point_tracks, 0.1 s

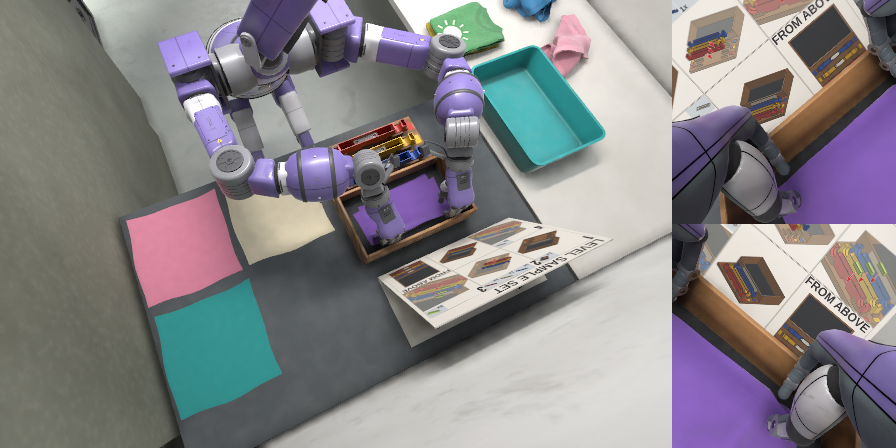R 132 20 928, -3 32 95, 54 80 -25, 10, tips 15 29 124, 15 64 125, 6 43 74, -10 40 66. L 294 -49 958, -4 31 95, -28 -91 29, 10, tips 15 -29 124, 15 -65 125, 6 -44 74, -10 -40 66. Base. Camera 933, 4 -32 -95
0: (393.7, 214.8, 0.814)
1: (381.7, 225.9, 0.932)
2: (388.3, 235.0, 0.924)
3: (0.015, 0.029, 0.124)
4: (0.015, 0.064, 0.125)
5: (0.006, 0.043, 0.074)
6: (-0.010, 0.040, 0.066)
10: (459.6, 186.9, 0.844)
11: (441.0, 200.0, 0.962)
12: (445.2, 210.1, 0.953)
13: (0.015, -0.029, 0.124)
14: (0.015, -0.065, 0.125)
15: (0.006, -0.044, 0.074)
16: (-0.010, -0.040, 0.066)
base: (0.000, 0.000, 0.000)

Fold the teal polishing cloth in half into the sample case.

0: (394.2, 214.0, 0.810)
1: (382.0, 225.3, 0.927)
2: (388.6, 234.5, 0.919)
3: (0.016, 0.029, 0.124)
10: (460.5, 186.2, 0.839)
11: (441.7, 199.6, 0.957)
12: (445.8, 209.5, 0.948)
14: (0.015, -0.064, 0.125)
15: (0.006, -0.043, 0.074)
